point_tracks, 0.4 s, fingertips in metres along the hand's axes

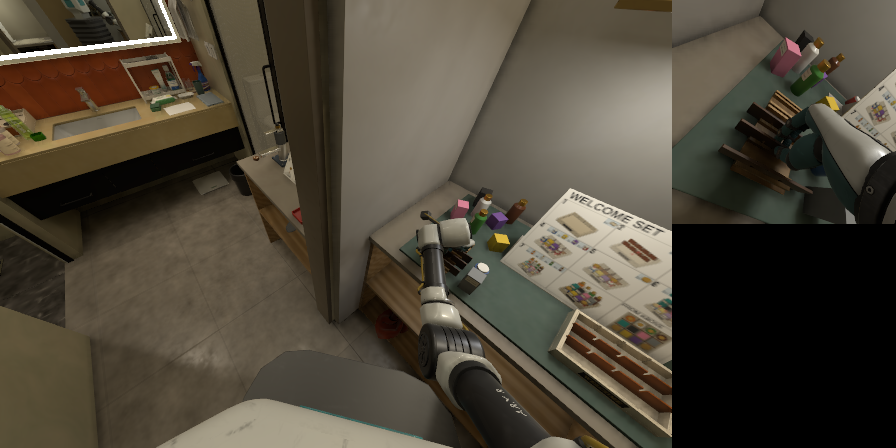R 395 93 802, 1 66 75, 77 -48 41, 0, tips 15 39 124, 24 53 125, 7 53 125, -10 40 59, -21 40 54. Base. Camera 717, 0 -66 -75
0: (459.1, 227.3, 0.712)
1: (443.8, 250.5, 0.798)
2: (447.0, 247.5, 0.806)
3 thumb: (0.015, 0.039, 0.124)
4 index: (0.024, 0.053, 0.125)
5 middle: (0.007, 0.053, 0.125)
6 ring: (-0.010, 0.040, 0.059)
7 little: (-0.021, 0.040, 0.054)
base: (0.000, 0.000, 0.000)

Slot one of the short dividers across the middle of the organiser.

0: (472.0, 218.0, 0.664)
1: (454.2, 243.8, 0.749)
2: (457.5, 240.8, 0.757)
3 thumb: (0.017, 0.052, 0.119)
4 index: (0.023, 0.048, 0.123)
5 middle: (0.006, 0.047, 0.122)
6 ring: (-0.010, 0.041, 0.057)
7 little: (-0.021, 0.042, 0.051)
